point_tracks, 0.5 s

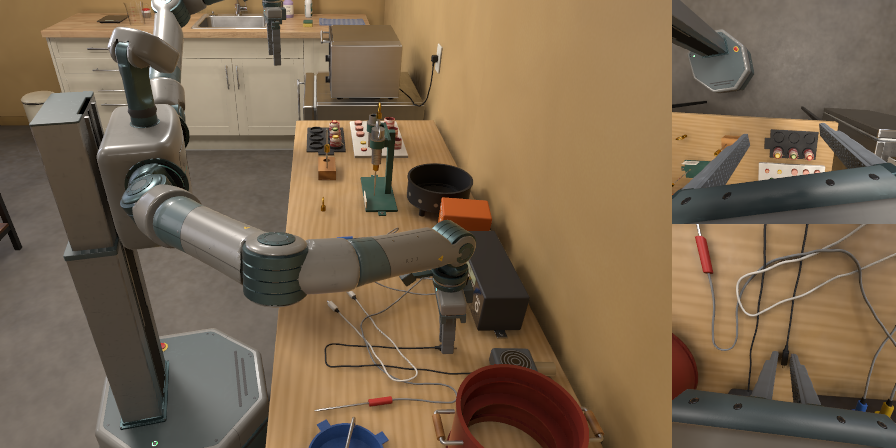R 234 251 1063, 9 83 55, 4 -55 83, 22. L -215 -588 1759, -1 84 55, -23 -53 81, 128. Base. Camera 814, 1 -84 -55
0: (447.4, 298.9, 0.997)
1: (446.9, 348.9, 1.045)
2: (444.0, 334.1, 1.080)
10: (271.7, 19.2, 1.694)
11: (270.9, 50.1, 1.820)
12: (276.6, 61.1, 1.699)
base: (0.000, 0.000, 0.000)

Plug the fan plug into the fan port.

0: (446.5, 302.4, 1.002)
1: (445.4, 348.0, 1.059)
2: (444.0, 340.8, 1.076)
10: (271.6, 19.2, 1.694)
11: (270.8, 50.1, 1.820)
12: (276.5, 61.1, 1.699)
